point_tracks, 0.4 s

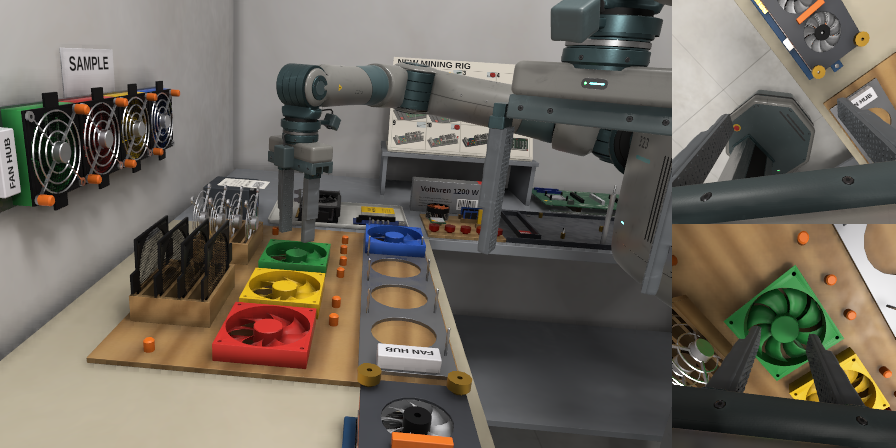R -73 11 973, -6 95 30, 66 27 -70, 56. L 206 29 476, -6 95 30, -83 -21 51, 128. Base. Camera 385, 6 -95 -30
0: (298.1, 165.1, 0.937)
1: (283.3, 223.5, 1.000)
2: (308.4, 234.9, 0.946)
10: (590.3, 121.5, 0.440)
11: (482.9, 237.0, 0.514)
12: (656.7, 277.6, 0.438)
base: (0.000, 0.000, 0.000)

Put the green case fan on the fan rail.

0: (298.2, 174.3, 0.942)
1: (283.5, 231.9, 1.005)
2: (308.5, 243.7, 0.952)
10: (589.9, 121.7, 0.440)
11: (482.6, 237.2, 0.514)
12: (656.4, 277.8, 0.438)
